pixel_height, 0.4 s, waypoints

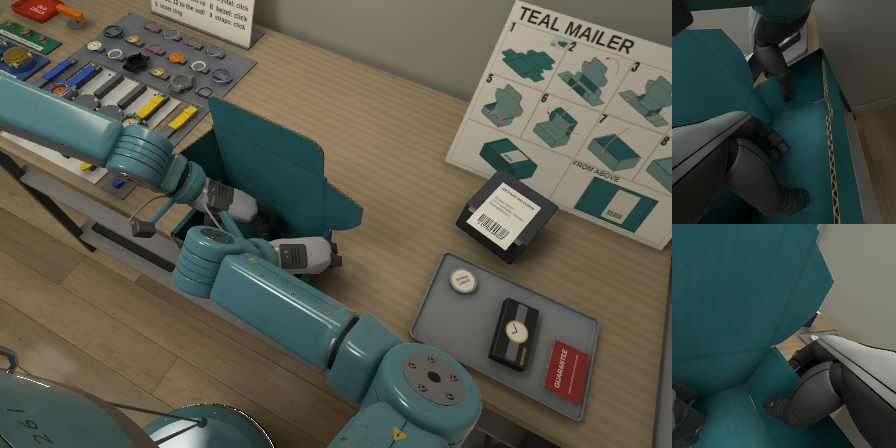R -20 614 300, 7 94 32, 99 -11 9, 18, tips 20 32 123, 21 70 125, 4 60 123. L -142 635 352, 1 100 -3, -100 1 -8, 51, tips 15 -15 124, 21 -81 125, 4 -80 125. Base. Camera 652, 3 86 52, 100 -4 0

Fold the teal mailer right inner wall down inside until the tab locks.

R312261034498494512482t493524490i499478493m500495498 L240239006500500500503t500502501i500500501m500499501 B500500500
